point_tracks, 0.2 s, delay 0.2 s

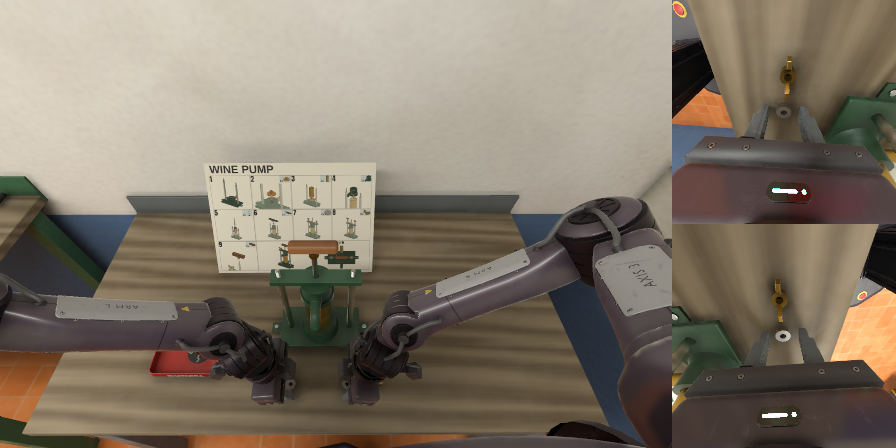R 26 344 701, -26 62 74, 0 77 -64, 42. L -101 343 702, 26 62 74, -1 -77 64, 42. Base. Head -10 50. Camera 777, 0 -64 -77
0: (365.5, 366.1, 0.612)
1: (346.8, 367.6, 0.721)
2: (347.6, 398.5, 0.681)
10: (264.9, 365.6, 0.613)
11: (289.4, 366.8, 0.722)
12: (287.0, 397.9, 0.682)
base: (0.000, 0.000, 0.000)
head: (-0.183, 0.872)

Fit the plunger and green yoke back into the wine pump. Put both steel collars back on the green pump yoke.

0: (365.4, 366.4, 0.615)
1: (346.9, 373.6, 0.716)
2: (347.4, 392.4, 0.692)
10: (265.2, 366.1, 0.616)
11: (289.2, 372.9, 0.717)
12: (287.7, 391.9, 0.693)
